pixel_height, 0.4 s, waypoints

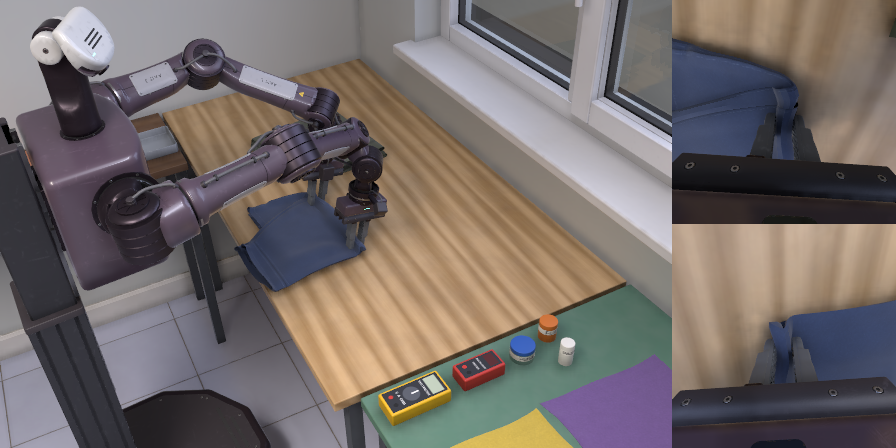R -40 1118 1377, -19 98 -10, -86 -22 -47, 17. L -136 1118 1559, -19 98 -10, 85 22 47, 18. Base. Camera 1136, -5 61 79, 100 8 0

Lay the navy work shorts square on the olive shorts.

R352243015498500503492 L313199016499500504491 B500500500
